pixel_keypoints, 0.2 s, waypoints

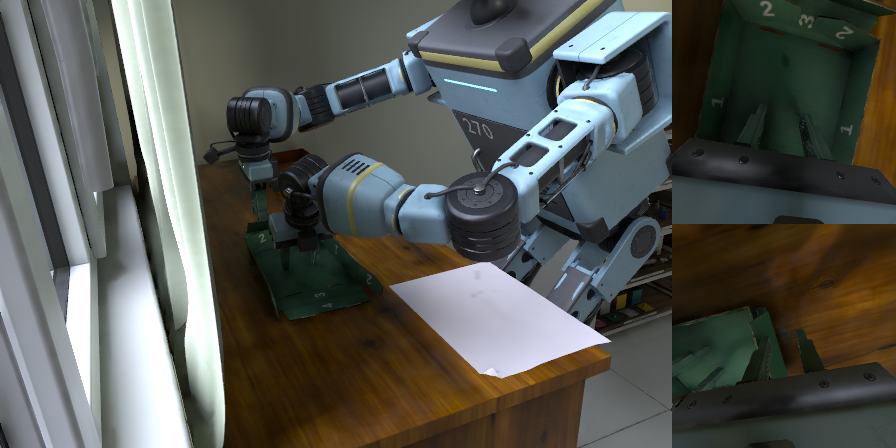R -159 -24 1184, 4 90 43, -34 -39 86, 34. L -72 70 1086, -10 68 72, 93 -19 30, 44. Base. Camera 492, -6 -92 -38

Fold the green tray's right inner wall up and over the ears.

R418402490428492488421476493 L467499507480556506446568505 B500500500
